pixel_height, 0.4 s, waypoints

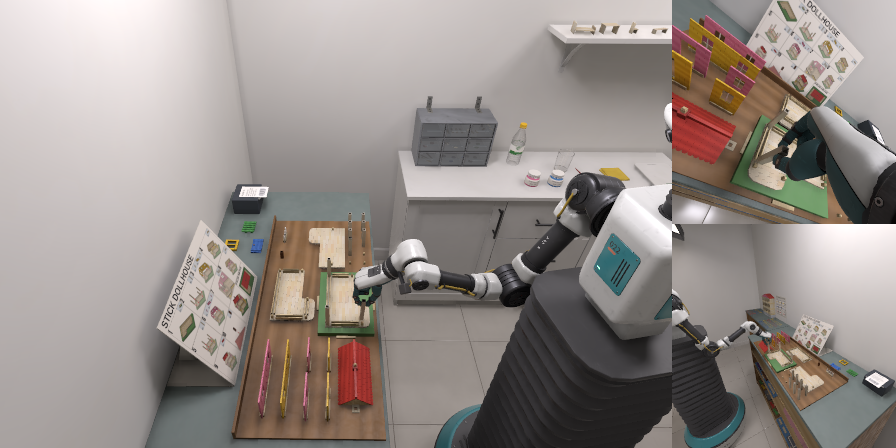R 85 979 830, -9 100 0, -99 -8 8, 0, tips 15 37 124, 16 60 125, 6 44 64, -10 41 58, -21 41 52. Base. Camera 1119, 0 63 77, 100 0 0

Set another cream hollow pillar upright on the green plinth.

R363302137500500500499t501506498i501494499m500500500r499500501l501500500 B500500500
